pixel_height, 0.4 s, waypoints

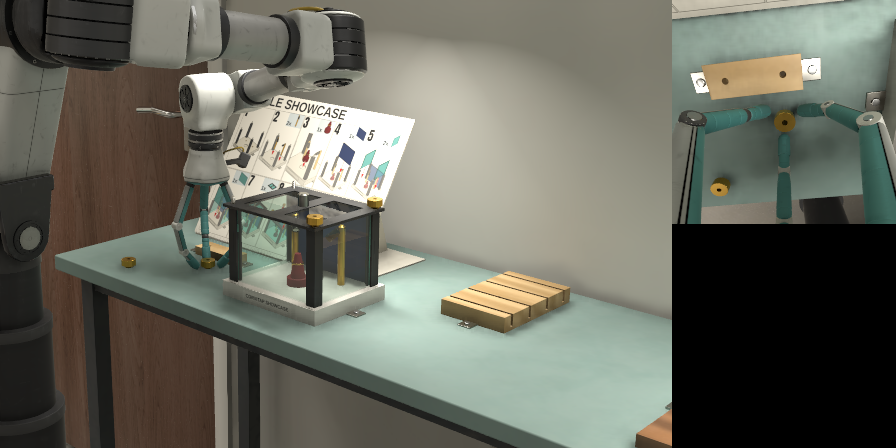R -219 623 1876, 0 100 0, 20 0 -98, 36, tips 0 -24 199, 21 12 199, -21 12 199. Base. Camera 637, 0 28 96, 100 -1 0

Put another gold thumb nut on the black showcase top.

R207259015500500500488t500507500i494497500m505497500 B500500500
